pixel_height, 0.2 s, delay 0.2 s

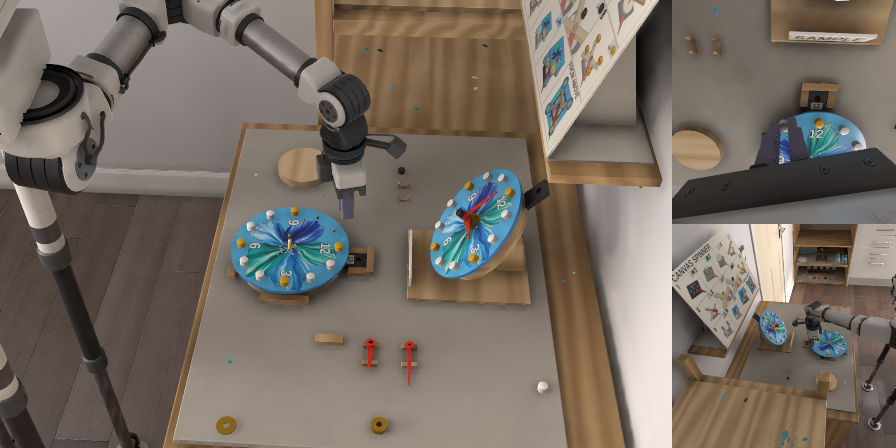R 5 1003 1069, 1 100 0, 19 0 -98, 12. Base. Camera 1089, -1 70 72, 100 1 0

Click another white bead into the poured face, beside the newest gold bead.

R316206072500500501488 B500500500
